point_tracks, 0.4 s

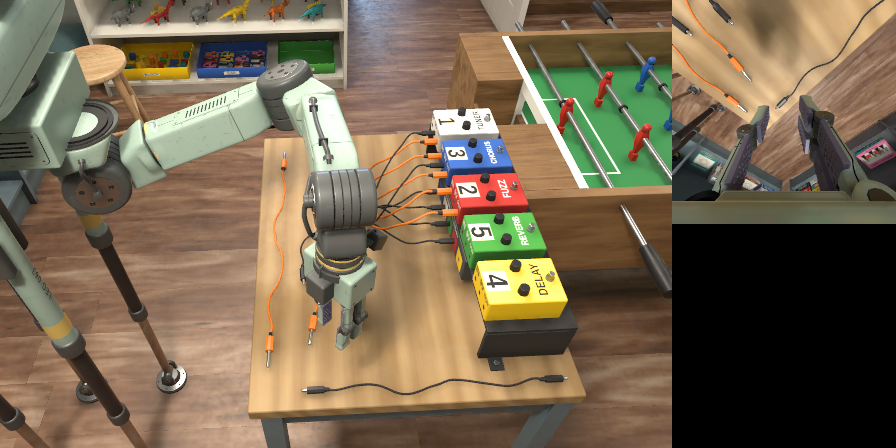R 1 145 804, -3 71 71, 72 50 -47, 36. Base. Camera 843, 0 -68 -73
0: (338.6, 268.9, 0.719)
1: (322.3, 311.1, 0.817)
2: (349.9, 333.5, 0.791)
base: (0.000, 0.000, 0.000)

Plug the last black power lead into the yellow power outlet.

0: (327.1, 307.7, 0.734)
1: (318.6, 339.1, 0.838)
2: (329.6, 370.9, 0.802)
